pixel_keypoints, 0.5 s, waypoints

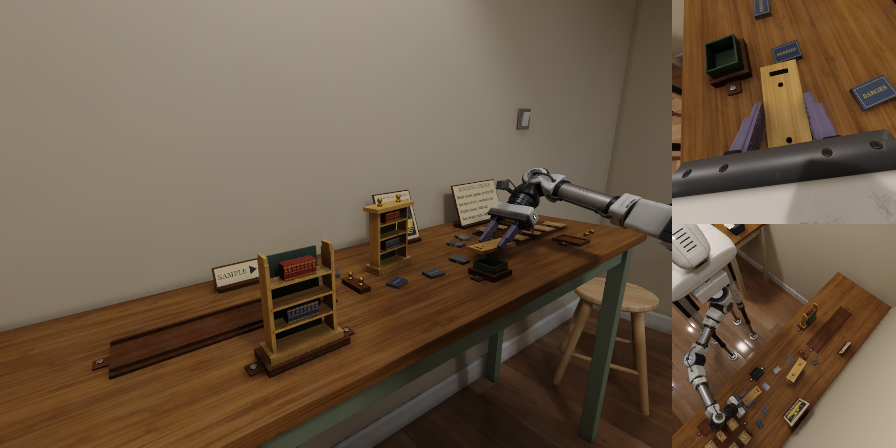R 420 49 888, -65 74 -18, -47 -20 86, 47. Base. Camera 1142, -4 -97 -25

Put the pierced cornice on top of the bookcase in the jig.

R639455362620514355601506354 B500500500
